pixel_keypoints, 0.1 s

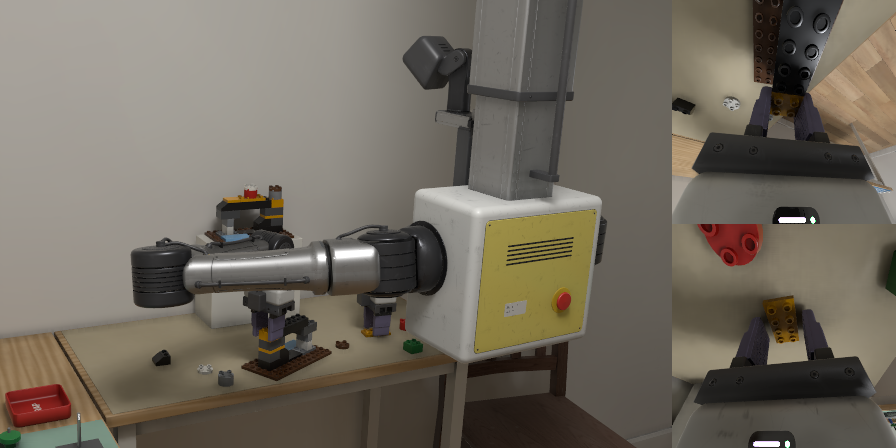R 95 240 2001, -5 97 24, 35 24 -90, 43. L -140 220 1750, -5 97 24, 81 18 -55, 30. Base. Camera 734, 5 -97 -24

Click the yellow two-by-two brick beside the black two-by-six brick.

R542581501534646501544660501 L433576500435660505428657495 B500500500
